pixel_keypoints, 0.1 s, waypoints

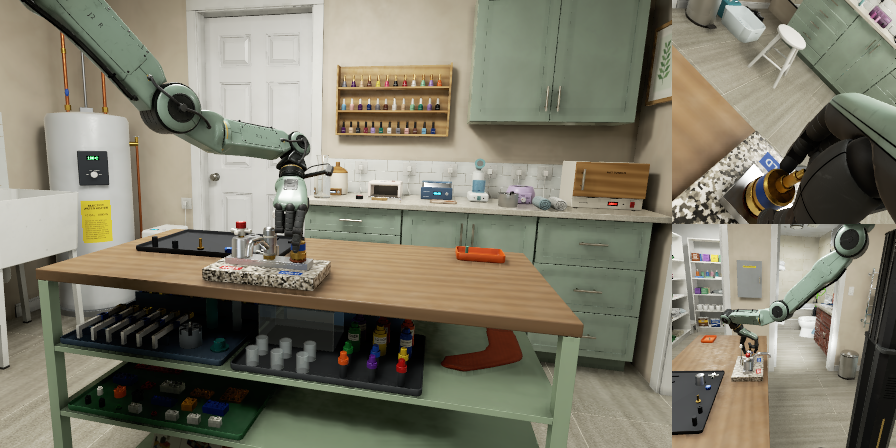R -96 46 1068, -2 99 17, 1 17 -99, 26, tips 20 25 148, 20 88 150, 8 52 89, -13 49 79. Base. Camera 1143, 2 -99 -17

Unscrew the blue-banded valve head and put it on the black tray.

R462454501462524497460529504t500501500i500499500m500500500r500499500 B500500500
